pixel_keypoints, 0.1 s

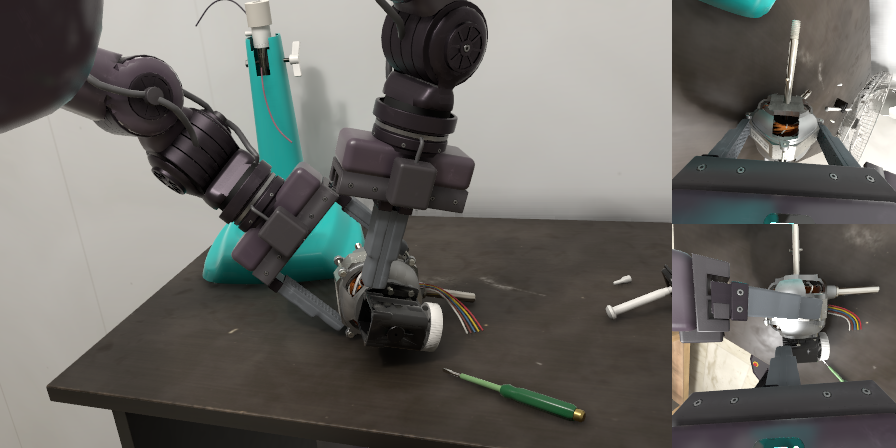R 36 43 654, -21 92 32, 97 14 22, 0. L 27 56 721, 79 60 13, 61 -77 -20, 89. Camera 1127, -11 -92 -37

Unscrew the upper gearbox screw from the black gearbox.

R571379502529568501550572501 L431487502558543505495653500
